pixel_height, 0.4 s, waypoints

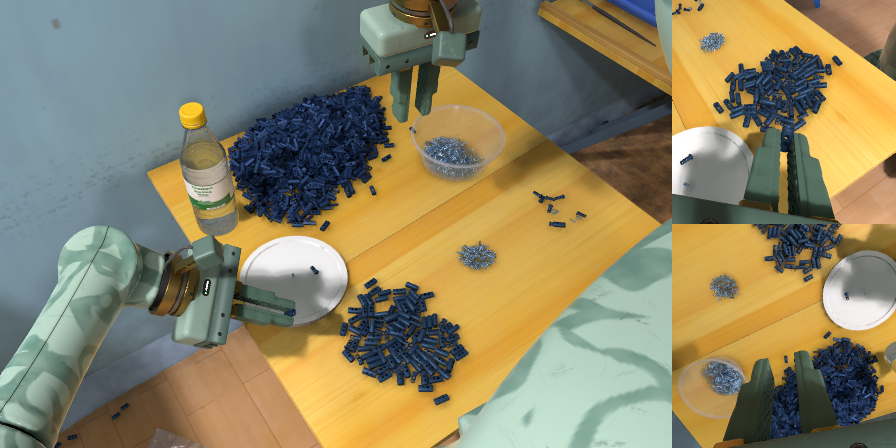R 77 435 543, 0 100 4, -92 1 -40, 17. L -74 627 398, 82 56 9, -10 30 -95, 8. Camera 728, -1 76 65, 100 2 0

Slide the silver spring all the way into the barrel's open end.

R356150236510520503500 L286327110492479470492
